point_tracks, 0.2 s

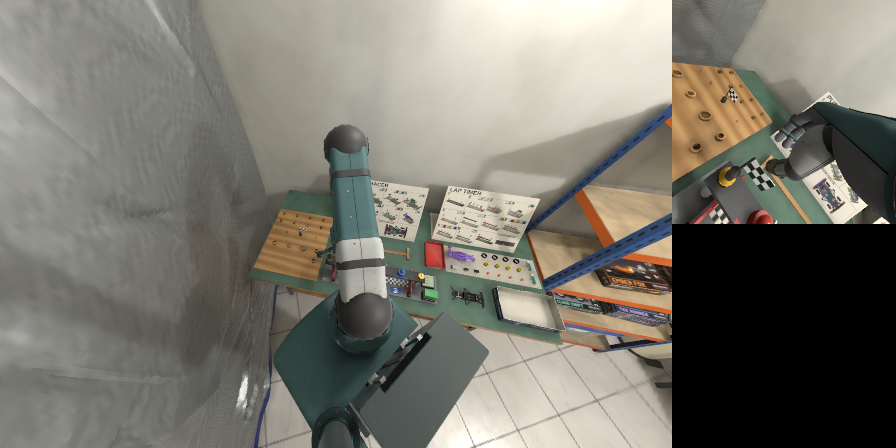R -3 80 988, -2 48 88, -10 -87 48, 29, tips 15 25 125, 24 68 125, 7 69 125. Base. Camera 1053, 0 -59 -81
0: (334.7, 228.8, 0.883)
1: (334.9, 246.3, 0.976)
2: (333.7, 236.2, 0.999)
3: (0.015, 0.025, 0.125)
4: (0.024, 0.068, 0.125)
5: (0.007, 0.069, 0.125)
base: (0.000, 0.000, 0.000)

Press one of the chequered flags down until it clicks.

0: (331.7, 227.6, 0.868)
1: (332.3, 245.6, 0.961)
2: (330.8, 235.3, 0.984)
